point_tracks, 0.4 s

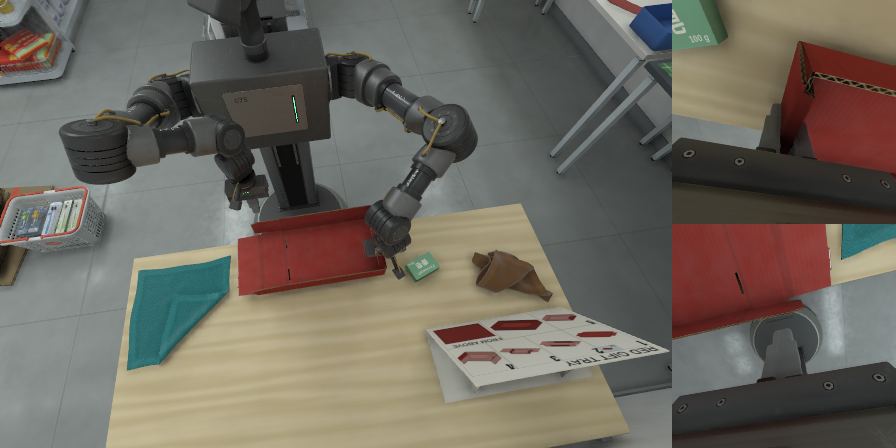R -243 -47 964, 4 54 84, -99 14 -5, 0. L 134 83 991, -2 21 98, -99 15 -5, 9. Base. Camera 995, -2 -45 -89
0: (243.8, 181.8, 0.863)
1: (258.2, 207.0, 0.965)
2: (251.6, 207.9, 0.964)
10: (384.5, 243.9, 0.873)
11: (373.4, 250.2, 0.990)
12: (382.4, 248.8, 0.991)
base: (0.000, 0.000, 0.000)

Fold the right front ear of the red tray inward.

0: (243.7, 180.9, 0.864)
1: (258.2, 206.2, 0.965)
2: (251.5, 207.2, 0.964)
10: (384.5, 242.8, 0.873)
11: (373.6, 249.4, 0.990)
12: (381.9, 248.1, 0.991)
base: (0.035, 0.000, 0.000)
